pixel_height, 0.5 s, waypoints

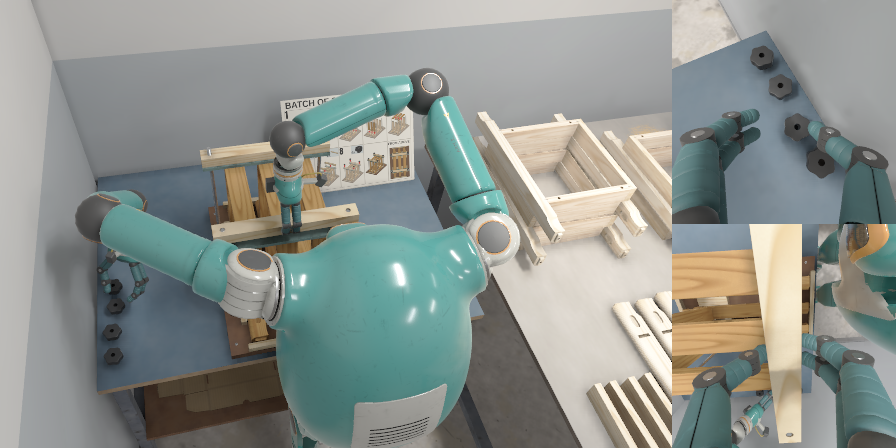R -43 994 852, 0 100 -2, 24 -2 -97, 30, tips 0 -24 145, 12 23 146, -12 23 147. L -466 1273 828, -16 83 -54, -96 0 29, 53, tips 0 36 145, 12 -35 146, -12 -34 147. Base. Camera 1360, 5 76 65, 100 -7 0

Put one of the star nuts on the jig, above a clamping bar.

R286219364501500500485t500523491i500481494m500481493 L113297054500500500501t500500500i500499500m500500500 B500500500
